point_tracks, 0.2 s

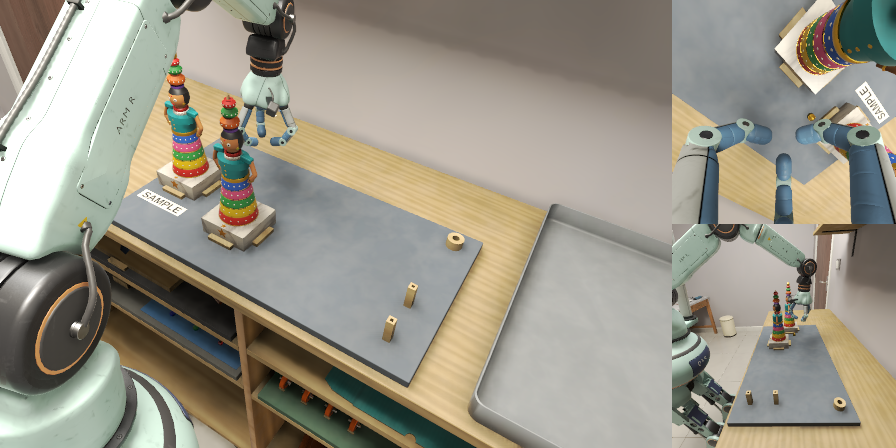R -150 -169 969, -13 78 61, -96 -26 13, 30, tips 0 -23 132, 20 11 133, -20 11 133. Base. Camera 678, 7 -74 -67
0: (264.6, 85.2, 0.896)
1: (273.6, 144.1, 0.966)
2: (251.0, 138.3, 0.972)
3: (0.000, -0.023, 0.132)
4: (0.020, 0.011, 0.133)
5: (-0.020, 0.011, 0.133)
base: (0.000, 0.000, 0.000)

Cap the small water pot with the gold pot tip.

0: (247.6, 103.8, 0.929)
1: (256.6, 159.5, 0.999)
2: (234.9, 153.6, 1.005)
5: (-0.020, 0.011, 0.132)
